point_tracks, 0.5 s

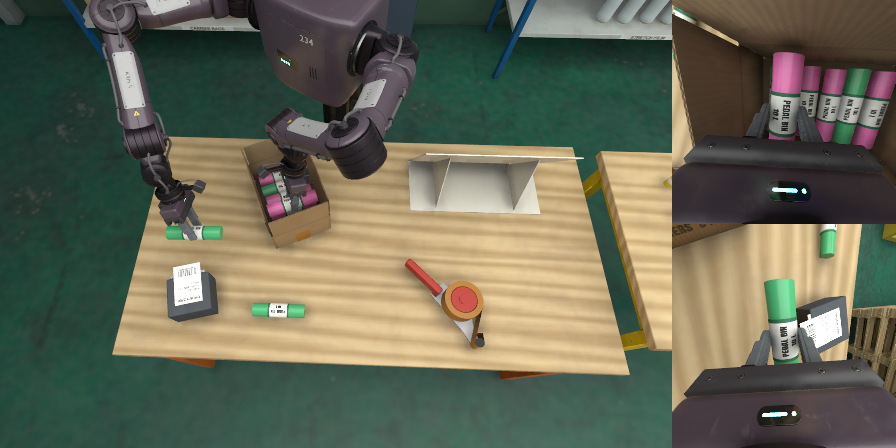R -394 17 1091, 21 72 67, 0 68 -73, 38. L -130 -67 1159, -11 63 77, -34 -75 57, 39. Base. Camera 1153, -1 -41 -91
0: (172.7, 196.4, 1.011)
1: (196.3, 222.1, 1.113)
2: (190.7, 236.5, 1.070)
10: (292.3, 170.7, 1.066)
11: (288.5, 193.3, 1.175)
12: (293.9, 207.6, 1.142)
base: (0.000, 0.000, 0.000)

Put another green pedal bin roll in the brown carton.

0: (172.7, 196.3, 1.011)
1: (196.2, 222.3, 1.112)
2: (190.8, 236.1, 1.071)
10: (295.4, 182.8, 1.129)
11: (290.8, 202.2, 1.241)
12: (296.9, 218.4, 1.202)
